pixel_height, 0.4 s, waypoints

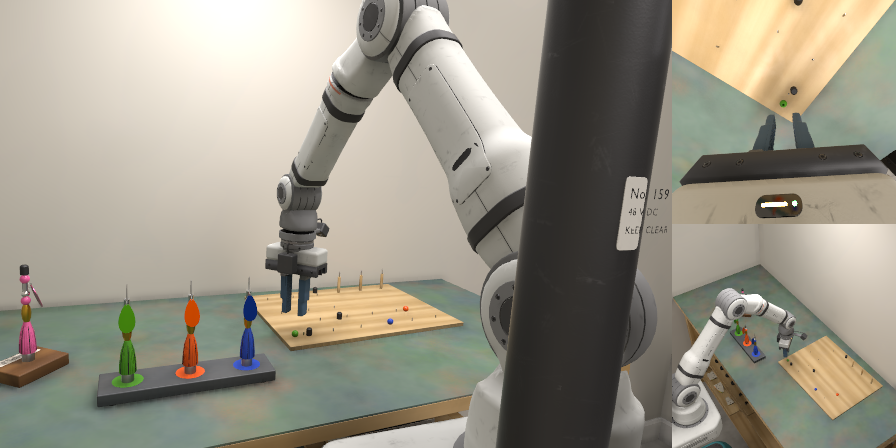R -64 304 881, 0 100 0, 91 0 -42, 24. Base. Camera 376, 1 15 99, 100 -6 0

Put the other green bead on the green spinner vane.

R294329023499502500500 B500500500
